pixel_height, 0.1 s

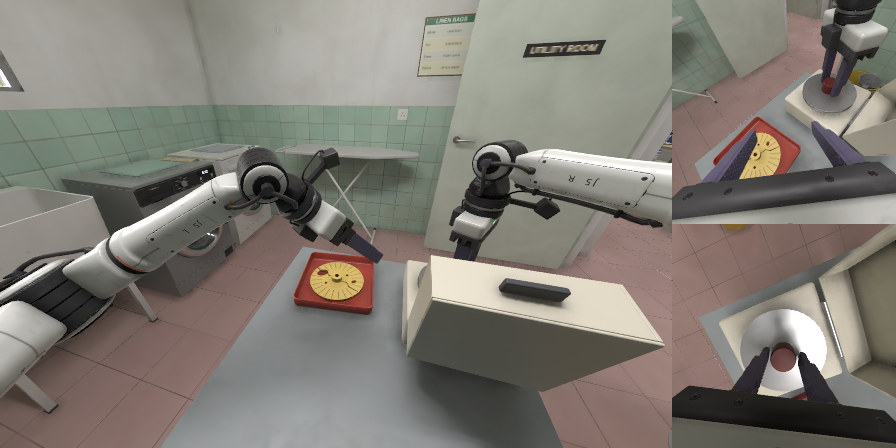R 272 347 377, 0 100 0, -72 0 -69, 53. L 49 275 407, 58 71 40, 57 0 -82, 100. Base. Camera 484, 0 49 87, 100 0 0

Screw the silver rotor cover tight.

R457277136500487500500 L357242209 B500500500
